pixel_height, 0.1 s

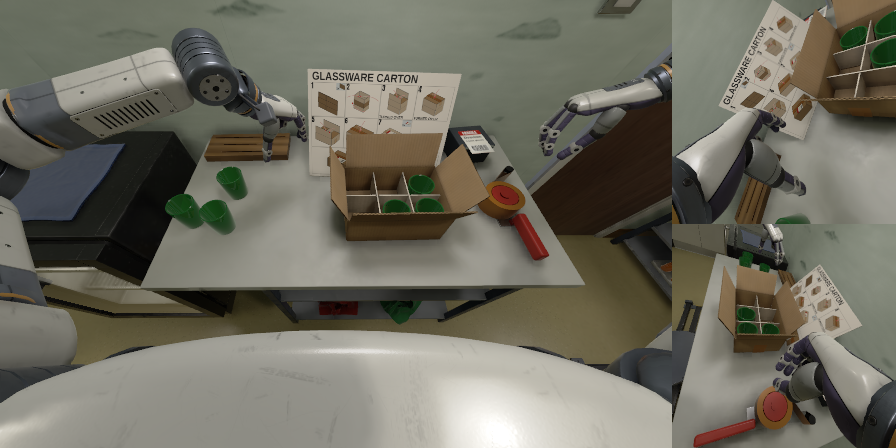R 458 309 378, -13 97 -21, -86 0 51, 10, tips 15 34 124, 21 59 125, 4 59 125, -12 60 122, -28 62 109. L -121 346 443, -8 99 8, -67 0 -74, 92, tips 15 7 124, 24 -100 126, 7 -100 125, -10 -40 66, -22 -39 59. Base. Head 0 57. Camera 556, 0 84 54, 100 0 0

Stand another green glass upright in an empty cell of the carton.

R556150247500500500501t500500500i500500500m500500500r500500500l500500500 L265149190501500501500t500500500i500500500m500500500r500500500l500500499 B500500500 E500500
